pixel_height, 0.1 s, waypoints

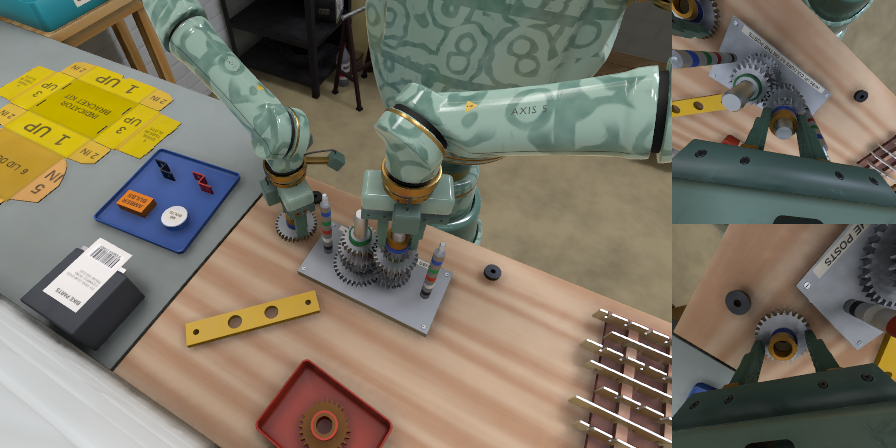R -91 598 449, 0 100 0, 45 0 -89, 56. L 81 488 325, 0 100 0, 99 0 -11, 35. Base. Camera 625, -2 81 59, 100 2 0

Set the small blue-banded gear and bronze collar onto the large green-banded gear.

R294217027500500500460 L397238136501502500516 B500500500
